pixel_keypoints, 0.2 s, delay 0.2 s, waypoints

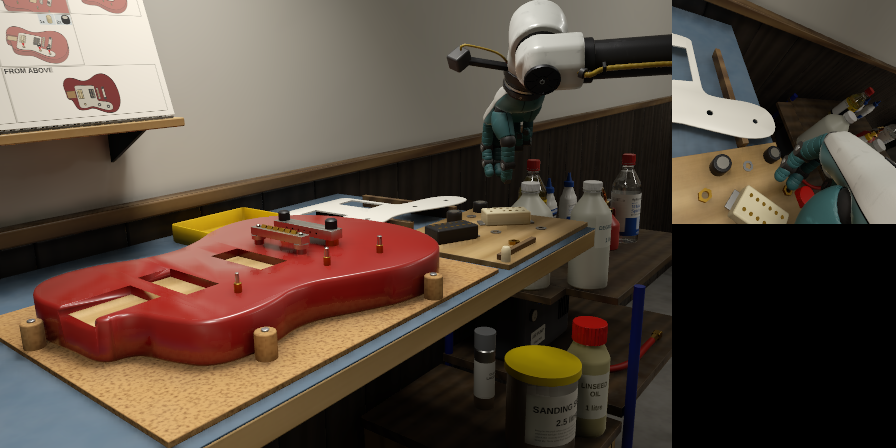R 254 -82 981, 4 97 23, -4 -23 97, 48, tips 15 15 125, 23 78 126, 7 78 125, -10 40 66, -21 39 60. Base. Camera 258, -4 -97 -24

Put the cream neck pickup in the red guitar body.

R670334520673454523663443517t500501500i500500500m500500499r500500500l501500499 B500500500
